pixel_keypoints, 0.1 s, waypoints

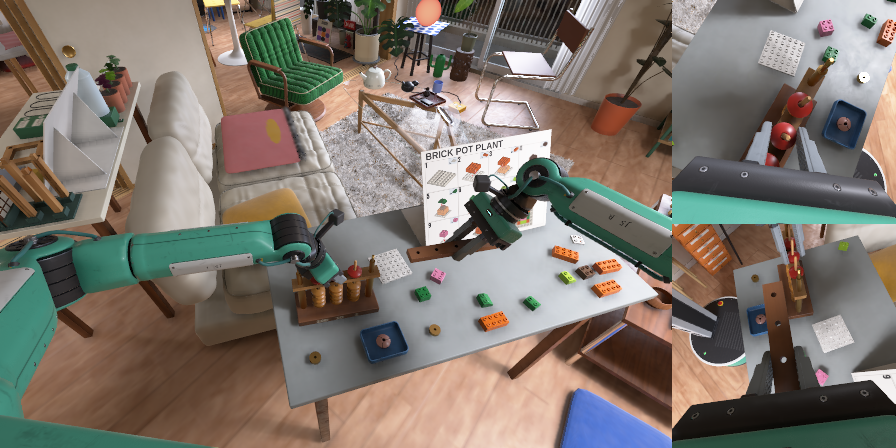R 255 53 705, -57 64 52, -19 -72 67, 27. L 0 114 770, 40 42 81, 52 63 -58, 33. Base. Head 7 47. Camera 1550, 0 -68 -73

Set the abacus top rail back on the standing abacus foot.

R664481502619541514615530488 L476544501506586496492556506 B500500500 E499500
